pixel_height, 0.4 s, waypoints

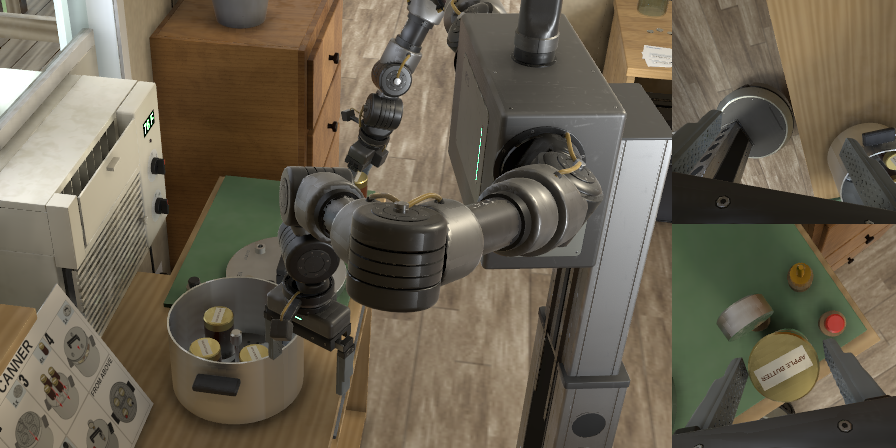R 70 1233 1990, -26 95 16, 53 0 85, 71. L -20 964 1052, 0 100 0, -80 0 59, 110. Base. Camera 1334, 1 56 83, 100 -2 0

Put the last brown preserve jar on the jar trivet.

R354178101500500500476 L307366369 B500500500
